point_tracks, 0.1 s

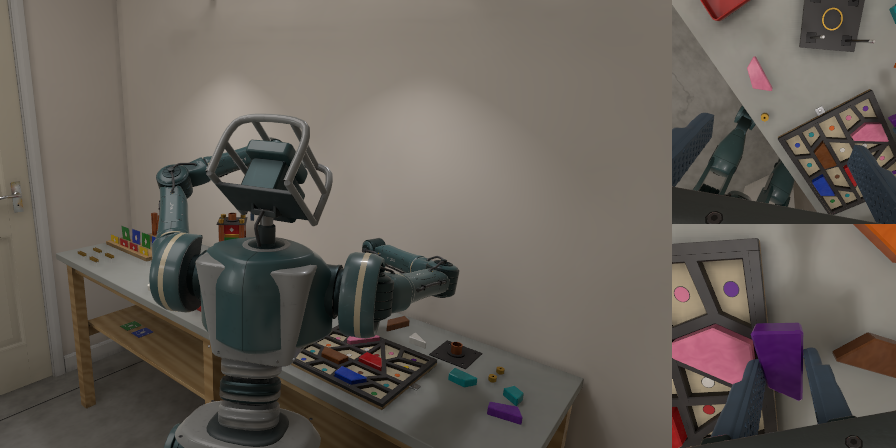R 113 278 1614, -3 97 25, 49 -21 85, 33. L -196 -23 1543, -4 97 26, 99 0 14, 110. Base. Camera 764, 4 -96 -26
0: (371.9, 274.3, 1.583)
1: (366.6, 312.3, 1.592)
2: (373.6, 306.5, 1.636)
10: (271.6, 176.9, 1.513)
11: (292.6, 215.5, 1.553)
12: (250.0, 215.4, 1.534)
base: (0.000, 0.000, 0.000)

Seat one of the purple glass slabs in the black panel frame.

0: (355.8, 276.6, 1.580)
1: (353.0, 312.9, 1.602)
2: (355.7, 310.6, 1.619)
10: (271.5, 177.0, 1.513)
11: (292.5, 215.6, 1.553)
12: (249.9, 215.5, 1.535)
